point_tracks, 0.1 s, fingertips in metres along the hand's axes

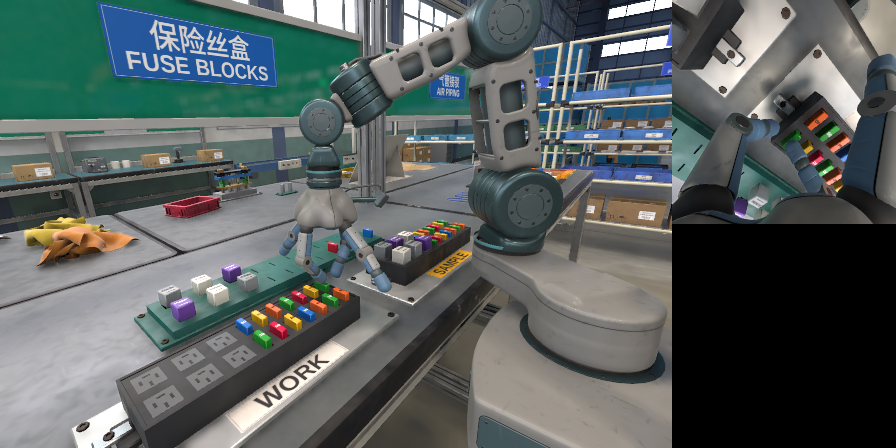R -16 89 588, 2 96 28, -68 22 -70, 18, tips 0 -22 157, 124 0 138, 0 16 153, -124 0 139. Base. Camera 326, -4 -96 -29
0: (324.2, 207.7, 0.555)
1: (333.6, 268.5, 0.601)
2: (319.0, 275.4, 0.574)
3 thumb: (0.000, -0.022, 0.157)
4 index: (0.124, 0.000, 0.138)
5 middle: (0.000, 0.016, 0.153)
6 ring: (-0.124, 0.000, 0.139)
base: (0.000, 0.000, 0.000)

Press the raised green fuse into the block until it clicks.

0: (324.8, 212.5, 0.559)
1: (336.8, 271.2, 0.610)
2: (318.8, 280.3, 0.576)
3 thumb: (0.000, -0.022, 0.158)
5 middle: (0.000, 0.025, 0.160)
6 ring: (-0.123, 0.000, 0.138)
